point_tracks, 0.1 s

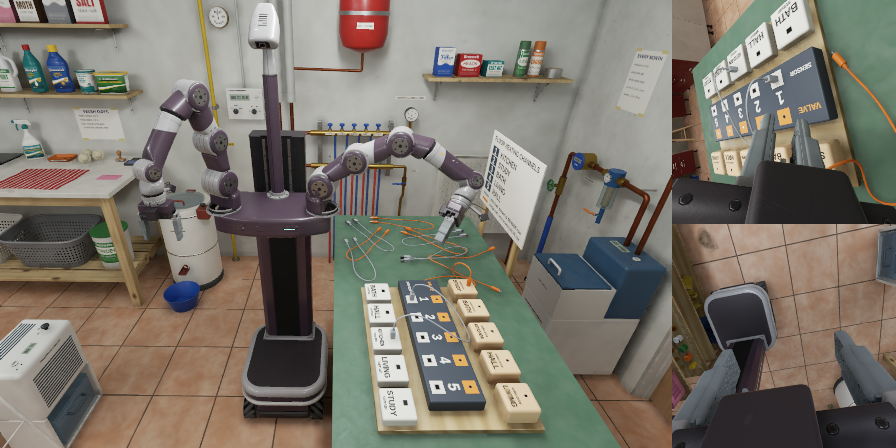R -564 38 1220, -1 88 48, -100 -2 0, 94. L 342 51 1224, -50 85 -12, 35 33 88, 20. Base. Camera 823, 1 -88 -48
0: (154.5, 201.4, 1.162)
1: (180.0, 234.9, 1.220)
2: (145.1, 234.3, 1.220)
10: (456.4, 207.4, 1.238)
11: (439.9, 240.2, 1.241)
12: (438.6, 236.6, 1.207)
base: (0.000, 0.000, 0.000)

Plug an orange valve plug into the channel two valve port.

0: (154.3, 201.4, 1.162)
1: (179.9, 234.9, 1.220)
2: (145.0, 234.4, 1.220)
10: (452.9, 209.9, 1.246)
11: (436.1, 242.3, 1.246)
12: (432.2, 237.3, 1.218)
